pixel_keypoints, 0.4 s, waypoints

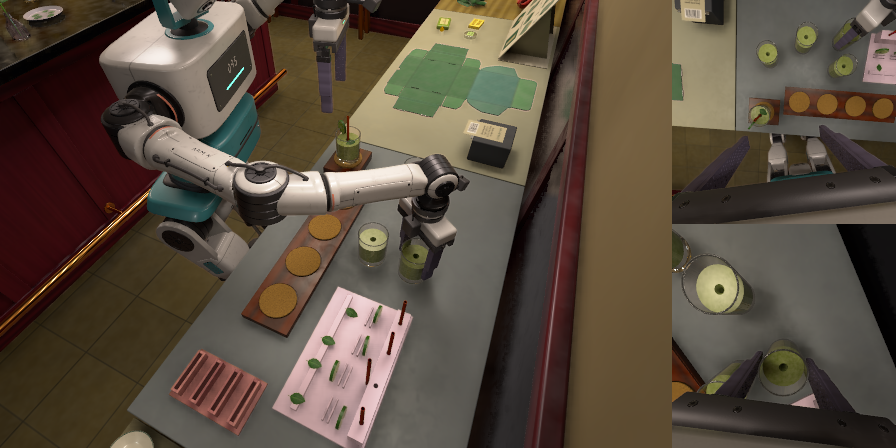R 182 82 848, 2 64 77, 46 68 -58, 77. L -4 -311 860, 3 64 77, -22 75 -62, 128. Camera 760, -3 -64 -77

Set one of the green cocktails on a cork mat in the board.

R587498491568528488590569496 L495221500
